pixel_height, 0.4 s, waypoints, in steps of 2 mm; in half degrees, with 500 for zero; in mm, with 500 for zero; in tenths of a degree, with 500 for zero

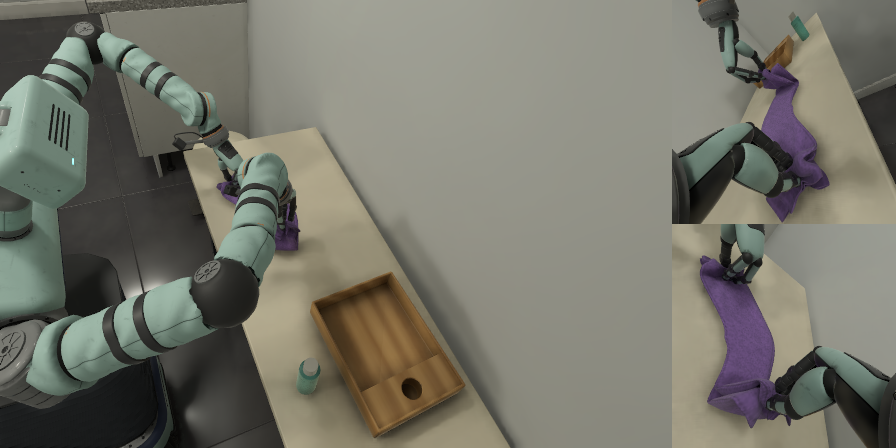R -3 794 628, 12 96 -25, 39 19 90, 2, tips 13 26 105, 18 40 105, 5 42 105. L -141 854 784, 4 100 -2, -86 5 51, 3, tips 12 -26 105, 18 -41 105, 3 -42 105. Base. Camera 1690, 11 78 62, 99 -14 0

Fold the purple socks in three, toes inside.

R277212436489500492498t503527489i497485492m499493496 L233184416500500500497t503476490i498515493m501508496 B500500500
